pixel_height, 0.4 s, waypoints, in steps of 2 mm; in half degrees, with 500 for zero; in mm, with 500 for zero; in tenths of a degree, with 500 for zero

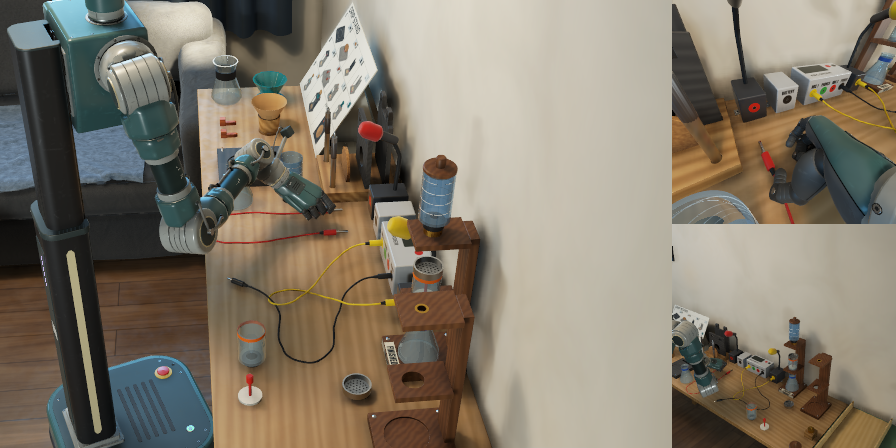R 10 1385 1940, 34 86 39, 79 -4 -61, 21, tips 16 22 106, 17 72 108, 7 43 74, -10 41 66, -22 39 60. Base. Camera 2175, 2 59 80, 100 -4 0

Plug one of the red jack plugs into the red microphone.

R325213378500499499501t500499501i500500500m500500500r500500500l501500500 B500500500
